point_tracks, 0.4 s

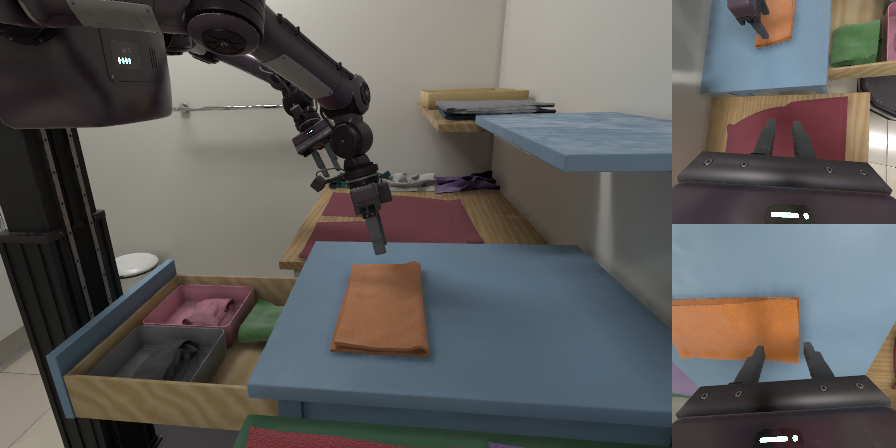R 86 38 793, 27 95 16, 14 -20 97, 56. L -13 -140 1041, 42 89 -19, -84 46 28, 24. Base. Camera 510, -4 -94 -33
0: (362.8, 183.4, 0.774)
1: (378.3, 247.7, 0.756)
2: (379.7, 238.1, 0.829)
10: (310.8, 129.0, 1.064)
11: (322.9, 172.7, 1.047)
12: (337.2, 164.1, 1.035)
base: (0.000, 0.000, 0.000)

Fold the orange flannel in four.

0: (363.2, 185.5, 0.774)
1: (378.6, 249.9, 0.756)
2: (380.0, 240.1, 0.829)
10: (310.8, 128.9, 1.064)
11: (322.9, 172.6, 1.047)
12: (337.2, 164.0, 1.034)
